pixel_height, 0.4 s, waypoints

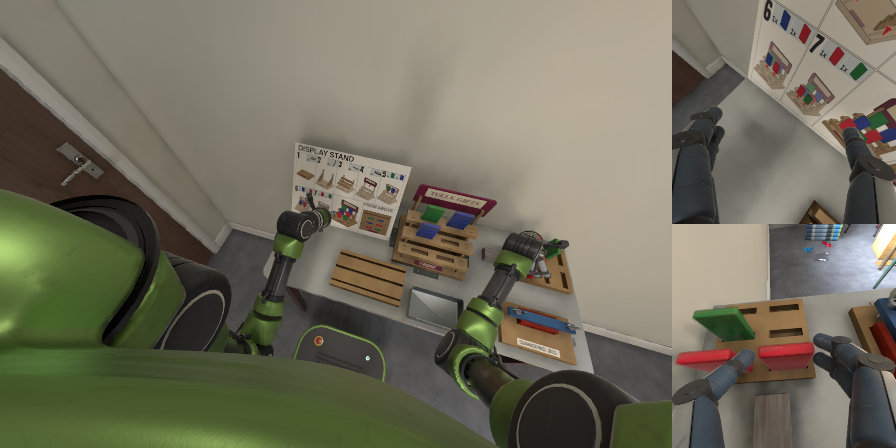R 695 718 281, 71 67 -23, -30 0 -95, 64, tips 0 -41 145, 12 40 147, -12 40 147. L -79 696 447, -17 82 54, 95 0 30, 126, tips 0 75 145, 12 -74 147, -12 -74 147. Base. Camera 808, 0 86 52, 100 0 0

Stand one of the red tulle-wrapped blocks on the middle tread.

R539262085500500500498t500502500i500497499m500498500 L314217111500500500500 B500500500
